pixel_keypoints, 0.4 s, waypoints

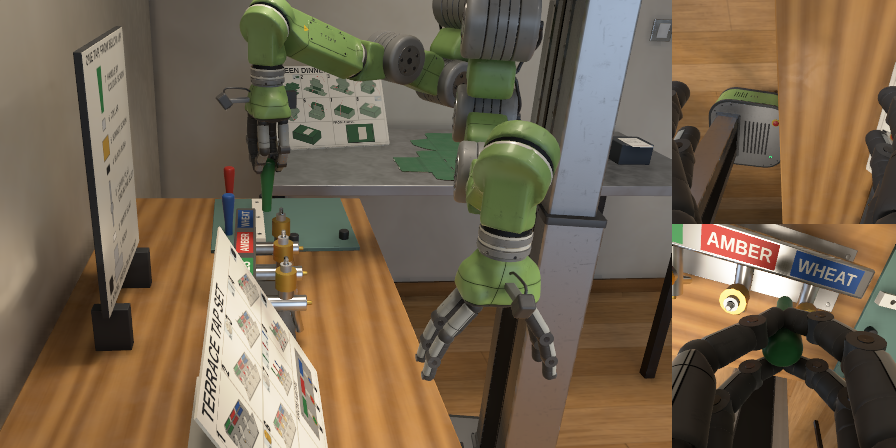R -126 -109 1205, -4 92 40, -40 -38 83, 0, tips 19 -6 145, 18 5 146, -18 5 145, -18 -7 146. L 183 168 802, -4 92 39, -100 -1 -8, 126, tips 18 74 147, 18 -74 147, -18 -74 147, -18 74 147. Base. Camera 648, 4 -92 -39

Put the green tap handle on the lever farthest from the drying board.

R448333407454441411442436409t499516491i500475485m500479488r500524486 L661572500589703500705702500 B500500500
